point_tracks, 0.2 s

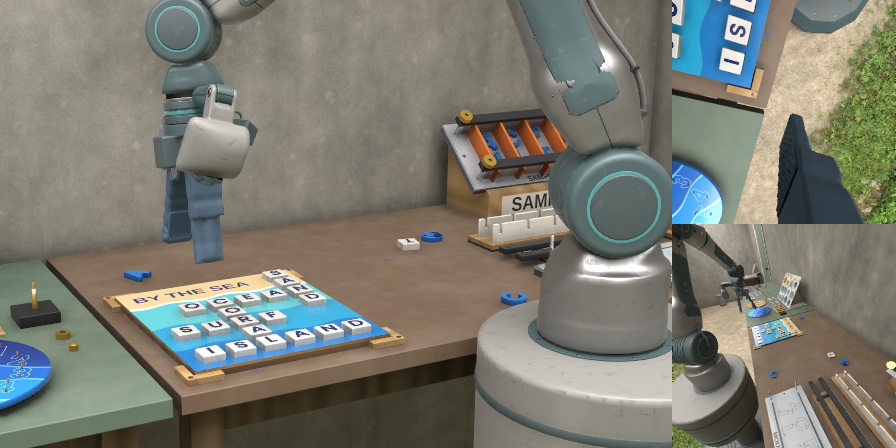R -147 31 1271, 9 99 11, 47 6 -88, 85. Base. Camera 528, 0 -97 -26
0: (195.2, 145.0, 1.258)
1: (189.3, 246.9, 1.317)
2: (223.2, 254.5, 1.225)
base: (0.000, 0.000, 0.000)

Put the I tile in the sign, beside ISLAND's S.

done
